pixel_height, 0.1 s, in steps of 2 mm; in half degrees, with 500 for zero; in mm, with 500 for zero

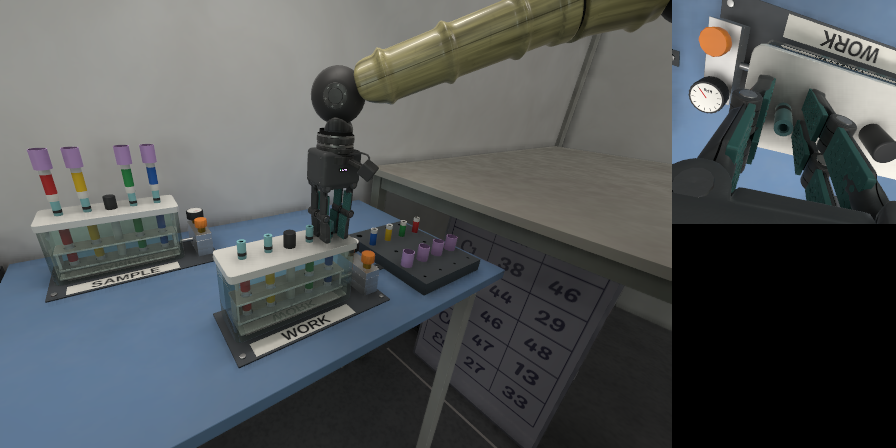R 3 237 523, -1 100 0, -82 -1 -58, 28. Camera 1244, 2 40 92, 100 -6 0

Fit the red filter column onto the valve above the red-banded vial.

R329224506
